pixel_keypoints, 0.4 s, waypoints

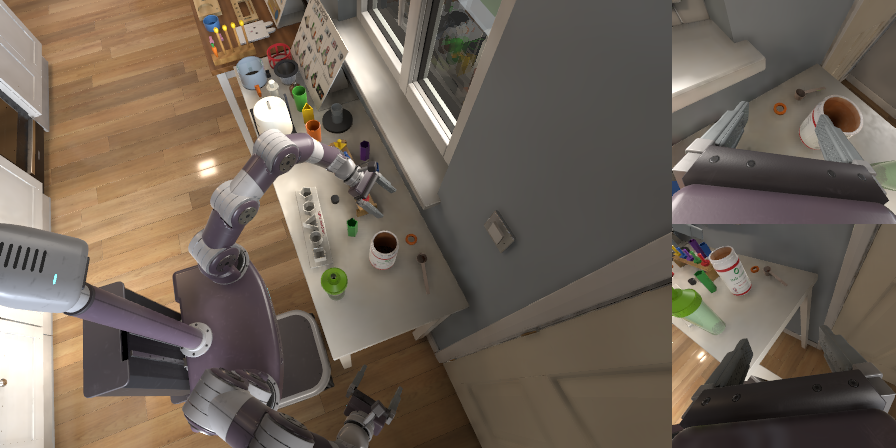R 116 417 948, 44 -39 80, 86 44 -26, 94. L 160 -72 1179, 76 57 32, -45 81 -36, 94. Base. Camera 1228, -5 -43 -90

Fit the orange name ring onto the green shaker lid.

R525791499524716499562752500 L531450555547503554562464551 B500500500
